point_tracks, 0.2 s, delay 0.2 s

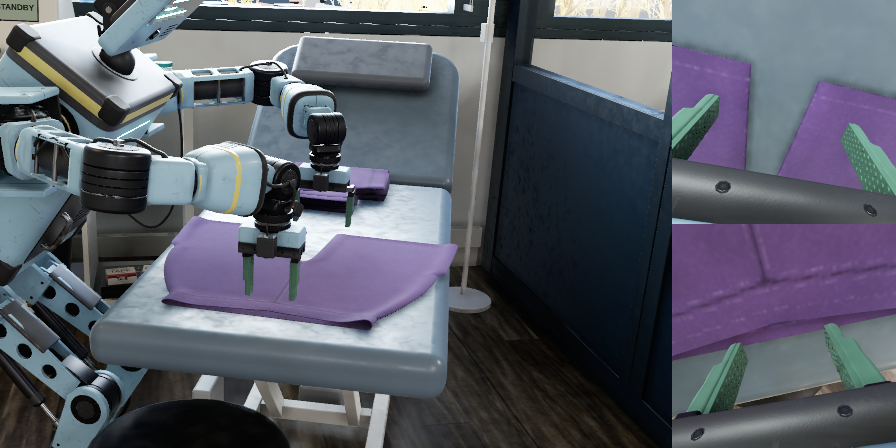R -117 119 1513, -5 95 31, 98 11 -17, 70. L -32 -13 1919, -5 94 33, 98 11 -16, 110. Base. Camera 1358, 4 -95 -32
0: (271.5, 225.7, 1.476)
1: (245.8, 286.1, 1.521)
2: (294.2, 292.1, 1.506)
10: (323.5, 166.5, 1.880)
11: (349.1, 220.5, 1.909)
12: (293.3, 214.3, 1.930)
base: (0.000, 0.000, 0.000)

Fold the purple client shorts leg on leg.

0: (269.3, 240.3, 1.481)
1: (243.8, 300.2, 1.526)
2: (292.1, 306.2, 1.510)
10: (321.3, 178.7, 1.884)
11: (346.9, 232.4, 1.913)
12: (291.2, 226.1, 1.934)
